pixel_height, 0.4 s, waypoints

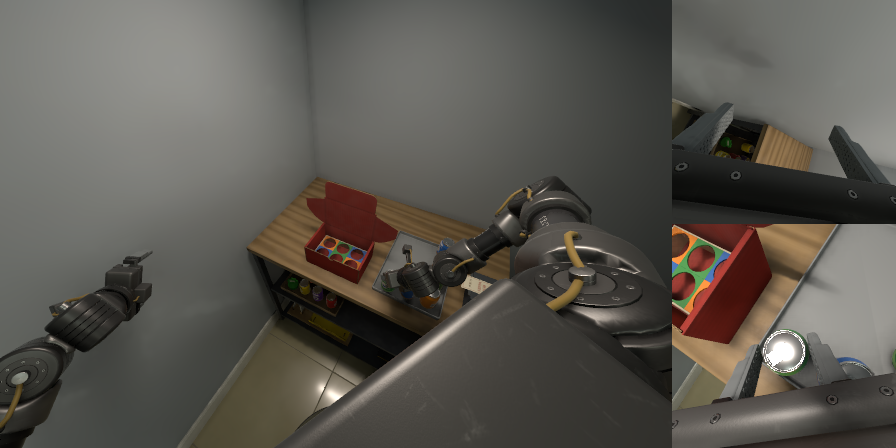R 197 723 446, -14 81 56, 97 0 25, 52. L -490 523 321, -30 55 78, 18 -77 61, 110. Base. Head -31 46. Camera 814, 0 72 69, 100 0 0

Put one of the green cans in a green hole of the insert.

R392270115500500500494 L143274291 B500500500 E501500
